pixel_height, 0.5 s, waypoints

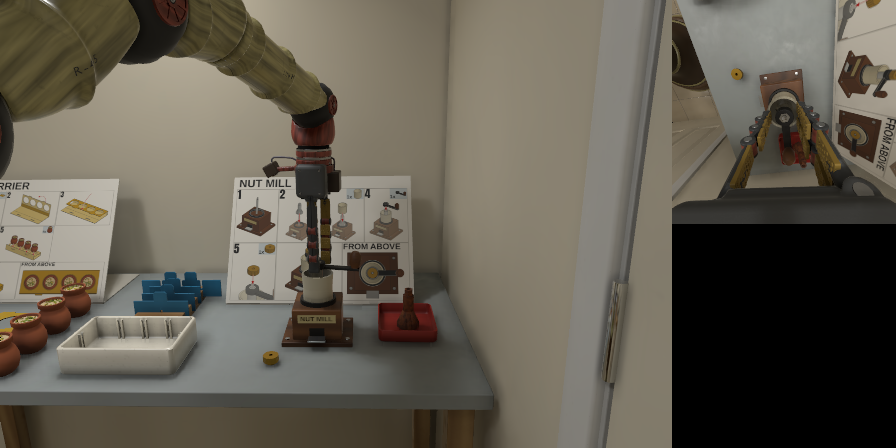R -42 287 878, 0 100 0, 14 0 99, 41. Camera 444, 0 25 97, 100 2 0

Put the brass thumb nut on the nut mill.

R313237196500492500500
